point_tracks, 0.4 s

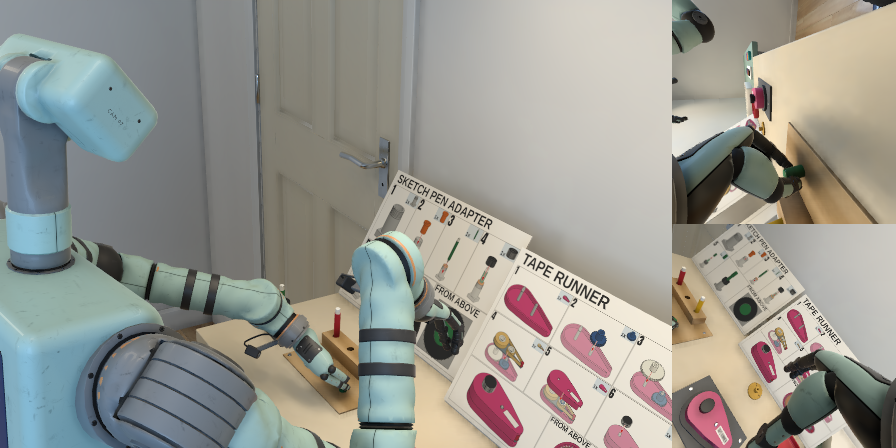R 128 188 1182, 0 92 38, 75 -25 61, 81, tips 13 -10 103, 18 89 104, 3 90 105. L 12 282 1485, 58 56 58, -48 -34 81, 4, tips 13 -27 104, 13 -49 105, 5 -37 58. Camera 851, 0 -92 -38
0: (429.7, 279.9, 1.136)
1: (400.6, 368.9, 1.151)
2: (449.4, 344.2, 1.213)
3: (0.013, -0.010, 0.103)
4: (0.018, 0.089, 0.104)
5: (0.003, 0.090, 0.105)
10: (300.4, 349.4, 1.415)
11: (338.3, 378.3, 1.494)
12: (344.8, 384.8, 1.475)
13: (0.013, -0.027, 0.104)
14: (0.013, -0.049, 0.105)
15: (0.005, -0.037, 0.058)

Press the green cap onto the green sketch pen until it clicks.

0: (429.7, 279.9, 1.136)
1: (400.6, 368.8, 1.151)
2: (449.3, 344.2, 1.213)
10: (298.0, 335.3, 1.414)
11: (335.1, 364.5, 1.495)
12: (341.0, 369.8, 1.479)
13: (0.014, -0.033, 0.103)
14: (0.014, -0.043, 0.103)
15: (0.005, -0.037, 0.055)
